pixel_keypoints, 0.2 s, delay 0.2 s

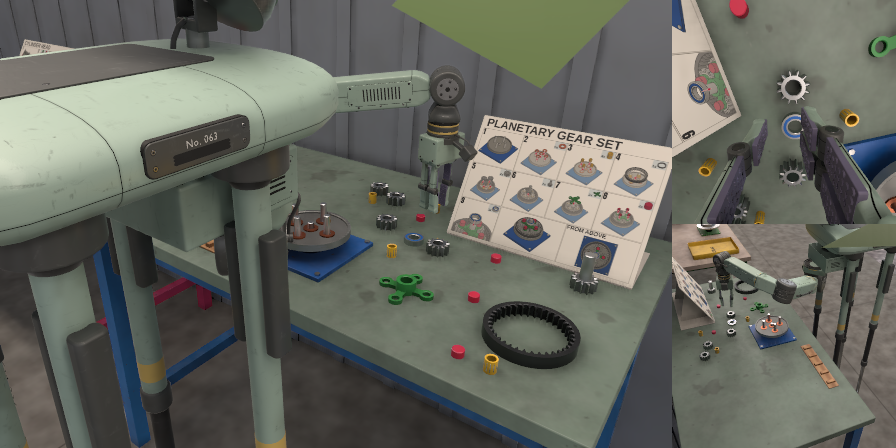R 217 -53 1221, 0 89 45, -79 27 -55, 33. Base. Camera 600, 1 -90 -44

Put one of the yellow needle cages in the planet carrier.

R567409480572483482555494479 B500500500
